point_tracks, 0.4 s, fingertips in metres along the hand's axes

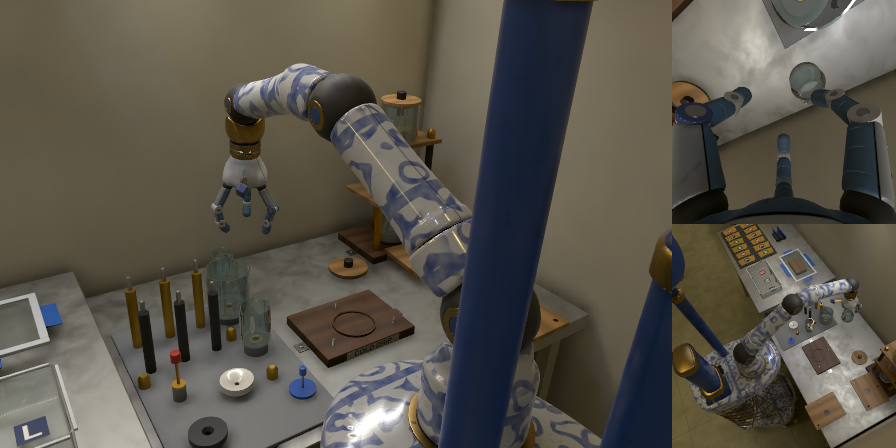R -188 -7 1185, -8 86 50, -90 -28 34, 74, tips 0 -49 147, 37 21 147, -37 21 147. Base. Camera 676, 3 -90 -43
0: (244.2, 166.9, 1.126)
1: (263.6, 226.1, 1.169)
2: (225.4, 213.6, 1.201)
3 thumb: (0.000, -0.049, 0.147)
4 index: (0.037, 0.021, 0.147)
5 middle: (-0.037, 0.021, 0.147)
base: (0.000, 0.000, 0.000)

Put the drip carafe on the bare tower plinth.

0: (220.9, 184.0, 1.158)
1: (230.6, 238.3, 1.209)
2: (211.6, 229.5, 1.231)
3 thumb: (0.000, -0.035, 0.145)
4 index: (0.023, 0.013, 0.143)
5 middle: (-0.023, 0.013, 0.143)
